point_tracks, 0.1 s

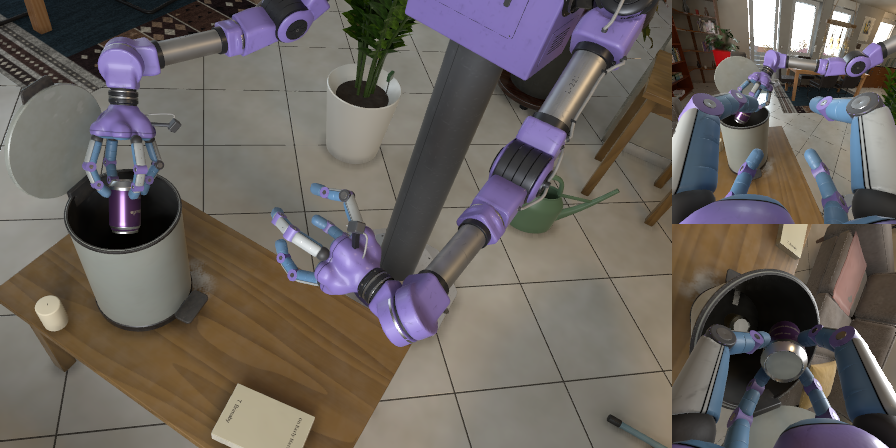R -465 -79 1157, -6 98 20, -70 10 -71, 61, tips 0 -40 179, 40 0 179, 1 40 178, -40 0 178. L -65 -9 962, -67 -57 47, 53 -81 -24, 103, tips 0 62 179, 62 0 178, 0 -61 178, -62 0 179. Camera 1279, 14 -64 -76
0: (123.1, 132.2, 1.134)
1: (141.5, 186.5, 1.186)
2: (105.6, 188.3, 1.129)
3: (0.000, -0.040, 0.179)
4: (0.040, 0.000, 0.179)
5: (0.001, 0.040, 0.178)
6: (-0.040, 0.000, 0.178)
10: (344.1, 257.8, 0.906)
11: (317.1, 190.4, 0.947)
12: (282.7, 245.2, 0.977)
13: (0.000, 0.062, 0.179)
14: (0.062, 0.000, 0.178)
15: (0.000, -0.061, 0.178)
16: (-0.062, 0.000, 0.179)

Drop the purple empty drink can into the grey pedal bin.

0: (123.2, 132.3, 1.134)
1: (142.9, 186.4, 1.188)
2: (104.2, 188.4, 1.126)
3: (0.000, -0.044, 0.179)
4: (0.045, 0.000, 0.179)
5: (0.001, 0.045, 0.179)
6: (-0.044, 0.000, 0.178)
10: (344.1, 257.9, 0.906)
11: (317.1, 190.3, 0.947)
12: (282.7, 245.4, 0.977)
15: (0.000, -0.062, 0.178)
